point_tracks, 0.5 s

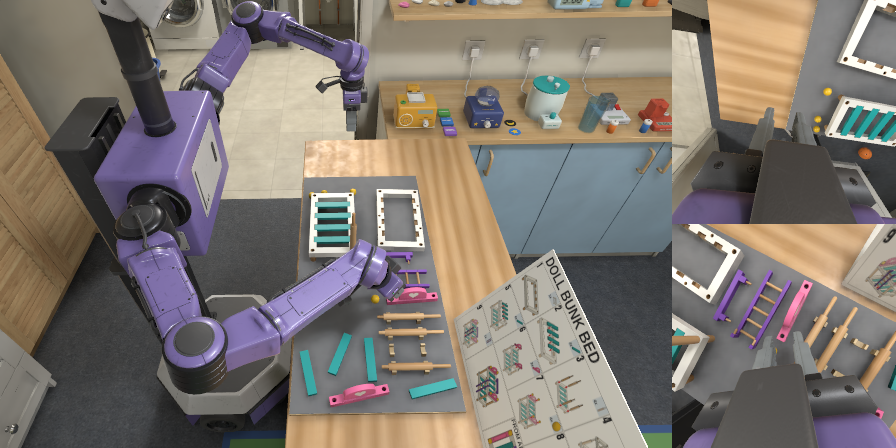R 131 147 998, 37 34 86, 65 57 -50, 28. L 46 -306 1306, 1 70 72, 1 72 -70, 29. Base. Camera 926, -1 -69 -72
0: (376.3, 273.5, 0.894)
1: (383.9, 279.4, 1.010)
2: (398.4, 292.6, 0.986)
10: (350.5, 86.4, 1.220)
11: (350.3, 127.2, 1.289)
12: (349.7, 118.4, 1.323)
base: (0.000, 0.000, 0.000)

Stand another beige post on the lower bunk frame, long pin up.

0: (401.4, 274.8, 0.877)
1: (398.9, 291.5, 0.987)
2: (408.8, 308.7, 0.959)
10: (350.5, 86.4, 1.220)
11: (350.3, 127.2, 1.290)
12: (349.7, 118.4, 1.324)
